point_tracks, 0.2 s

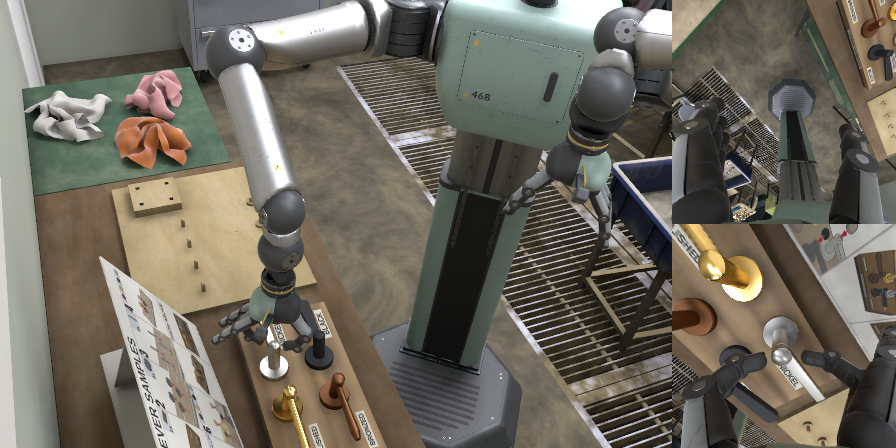R -117 226 1303, -11 79 60, -98 -18 6, 35, tips 0 -27 129, 23 102 129, 0 25 130, -23 102 129. L 353 -9 1122, -6 73 68, -95 -25 18, 126, tips 0 76 145, 23 -74 147, 0 -74 147, -23 -74 147. Base. Camera 1160, 6 -73 -68
0: (275.8, 297.8, 1.231)
1: (286.4, 348.1, 1.301)
2: (257.5, 342.3, 1.304)
3: (0.000, -0.027, 0.129)
4: (0.023, 0.102, 0.129)
5: (0.000, 0.025, 0.130)
6: (-0.023, 0.102, 0.129)
10: (579.4, 157.6, 1.041)
11: (511.3, 205.9, 1.136)
12: (603.7, 229.0, 1.109)
13: (0.000, 0.076, 0.145)
14: (0.023, -0.074, 0.147)
15: (0.000, -0.074, 0.147)
16: (-0.023, -0.074, 0.147)
base: (0.000, 0.000, 0.000)

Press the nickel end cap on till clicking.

0: (275.7, 298.6, 1.232)
1: (286.3, 348.8, 1.302)
2: (257.5, 343.1, 1.306)
3: (0.000, -0.028, 0.129)
4: (0.023, 0.102, 0.130)
6: (-0.023, 0.102, 0.130)
10: (579.5, 157.3, 1.041)
11: (511.3, 205.6, 1.136)
12: (603.7, 228.8, 1.109)
